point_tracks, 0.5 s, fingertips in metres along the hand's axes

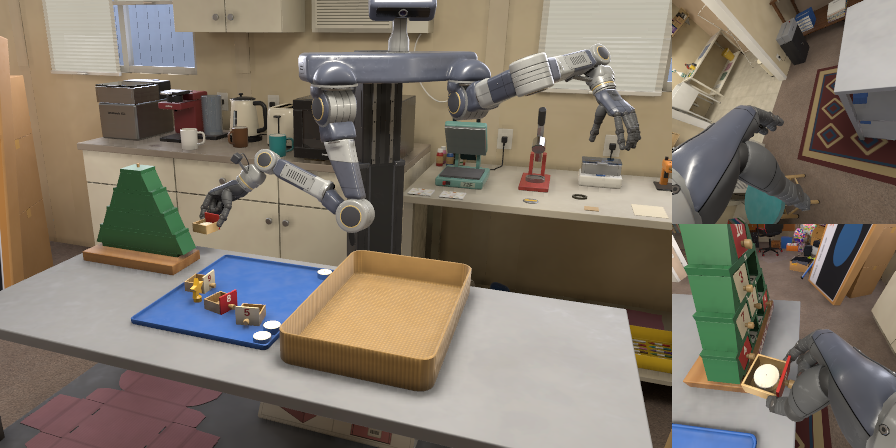R -360 -9 1710, -30 93 -22, -85 -16 50, 31, tips 15 15 124, 14 77 125, 6 45 63, -10 42 56, -22 41 51. L 735 -223 1601, 0 95 32, -32 -30 90, 96, tips 15 12 123, 21 -106 124, 4 -106 125, -13 -107 122, -28 -104 102. Base. Camera 629, 0 -95 -32
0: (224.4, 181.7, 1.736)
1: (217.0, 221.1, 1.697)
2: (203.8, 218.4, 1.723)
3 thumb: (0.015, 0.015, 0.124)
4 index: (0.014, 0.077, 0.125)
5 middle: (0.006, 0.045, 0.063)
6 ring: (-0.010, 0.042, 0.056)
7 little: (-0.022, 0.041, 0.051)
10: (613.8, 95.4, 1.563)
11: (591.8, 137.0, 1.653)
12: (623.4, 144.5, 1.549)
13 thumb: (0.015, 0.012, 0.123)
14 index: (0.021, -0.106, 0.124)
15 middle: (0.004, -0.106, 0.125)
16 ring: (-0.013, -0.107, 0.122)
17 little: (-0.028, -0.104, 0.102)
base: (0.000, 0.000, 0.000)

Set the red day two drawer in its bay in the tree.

0: (192.3, 180.7, 1.788)
1: (185.0, 218.7, 1.752)
2: (175.3, 217.2, 1.767)
3 thumb: (0.018, 0.050, 0.114)
4 index: (0.019, 0.043, 0.114)
5 middle: (0.006, 0.044, 0.063)
7 little: (-0.021, 0.041, 0.051)
10: (613.8, 95.5, 1.562)
11: (591.9, 137.0, 1.652)
12: (623.5, 144.6, 1.548)
